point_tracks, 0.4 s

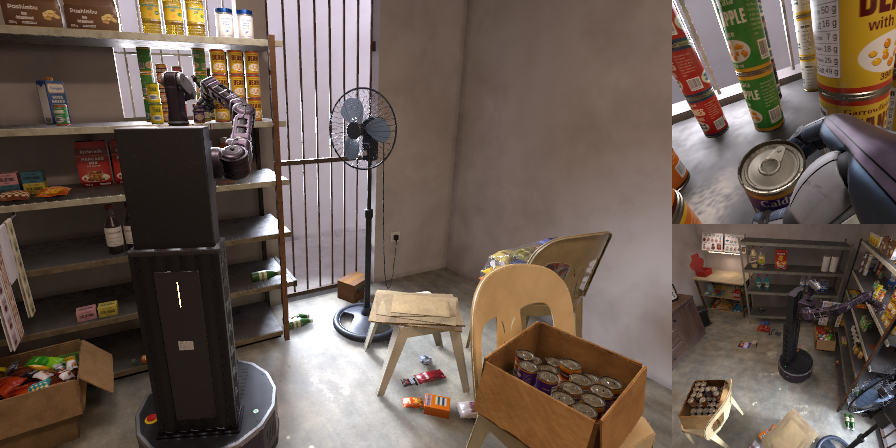R -639 -533 1829, -73 52 43, 33 -29 90, 46, tips 12 9 104, 20 67 105, 5 68 105, -8 36 47, -18 35 43. Base. Camera 1348, -1 -95 -30
0: (213.2, 91.4, 1.777)
1: (193.1, 108.8, 1.799)
2: (202.3, 108.4, 1.858)
3: (0.012, 0.009, 0.104)
4: (0.020, 0.067, 0.105)
5: (0.005, 0.068, 0.105)
6: (-0.008, 0.036, 0.047)
7: (-0.018, 0.035, 0.043)
base: (0.000, 0.000, 0.000)

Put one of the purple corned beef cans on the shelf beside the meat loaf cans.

0: (213.2, 91.4, 1.776)
1: (191.7, 108.8, 1.790)
2: (203.6, 108.4, 1.867)
3: (0.012, -0.003, 0.104)
4: (0.020, 0.080, 0.105)
5: (0.005, 0.082, 0.105)
6: (-0.008, 0.036, 0.048)
7: (-0.018, 0.033, 0.045)
